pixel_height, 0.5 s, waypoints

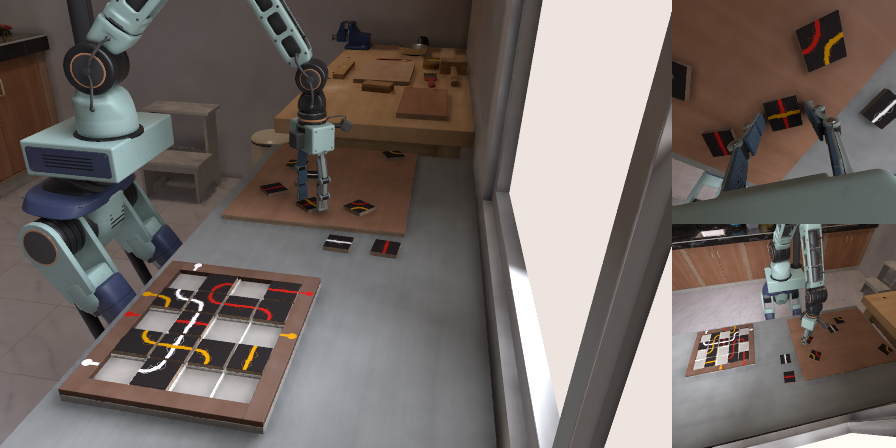R -48 534 1189, -1 100 0, 58 0 -81, 70. Base. Camera 573, 1 45 89, 100 -2 0

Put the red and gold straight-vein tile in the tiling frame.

R311196039500500500478 B500500500
